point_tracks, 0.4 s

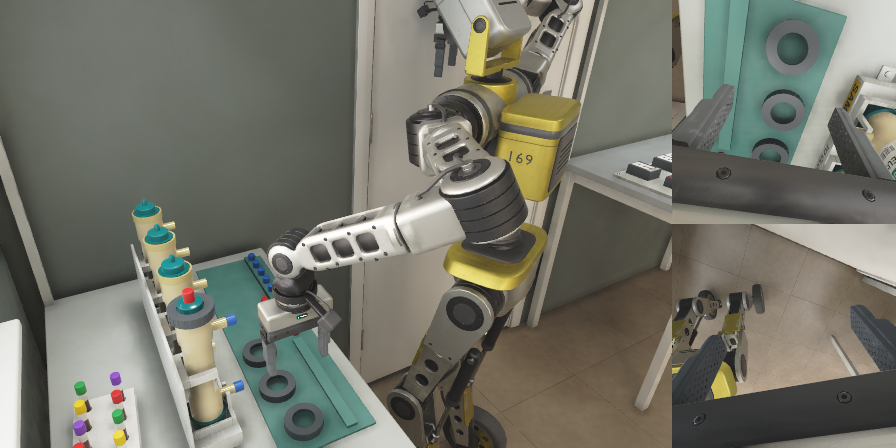R 298 -429 1367, 1 84 54, 47 -48 74, 110. L -64 225 845, -1 87 49, -88 22 -41, 84. Base. Camera 1503, 1 -88 -48
0: (449.5, 18.8, 1.302)
1: (436.9, 71.7, 1.319)
2: (451.4, 59.8, 1.415)
10: (294.5, 299.6, 0.787)
11: (268.0, 367.1, 0.824)
12: (324.3, 346.4, 0.867)
base: (0.000, 0.000, 0.000)

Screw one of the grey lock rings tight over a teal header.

0: (449.4, 18.9, 1.302)
1: (436.8, 71.8, 1.319)
2: (451.3, 59.8, 1.415)
10: (300.5, 347.2, 0.802)
11: (273.8, 411.5, 0.839)
12: (329.0, 389.4, 0.882)
